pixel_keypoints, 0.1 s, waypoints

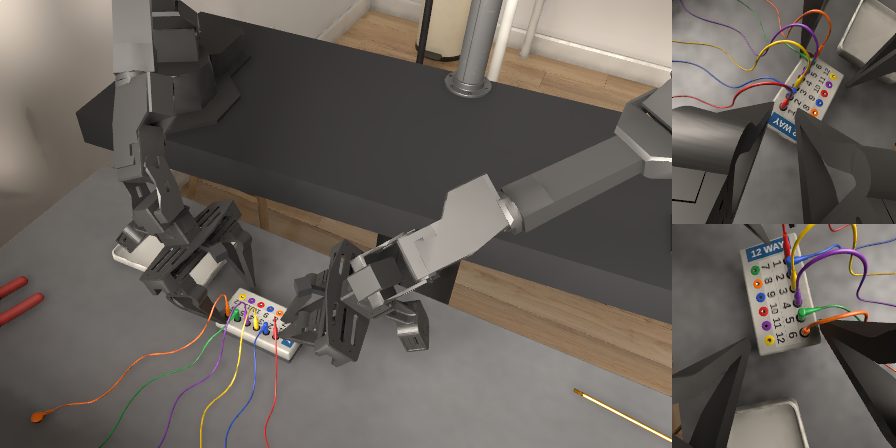R -133 96 781, 43 78 46, -44 62 -65, 66. L -55 125 735, -68 45 58, 12 -71 69, 21. Camera 1463, 4 -70 -71

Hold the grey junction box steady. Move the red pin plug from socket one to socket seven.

R352512510418587507382656506 L516599511
